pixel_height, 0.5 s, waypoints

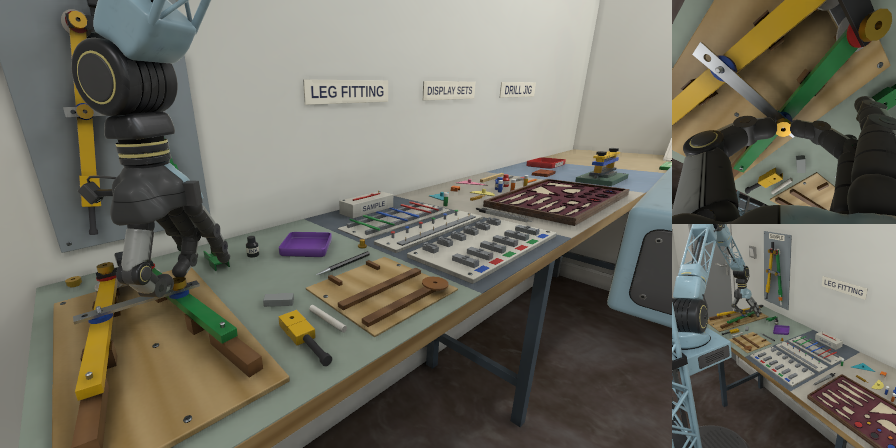R -249 239 457, 0 100 3, 15 -3 99, 15, tips 0 -21 157, 30 100 174, 0 18 159, -30 100 175. Camera 297, -1 33 95, 100 4 0

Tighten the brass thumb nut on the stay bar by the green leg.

R176283055500618499485t500505497i500494502m500488495r500499500
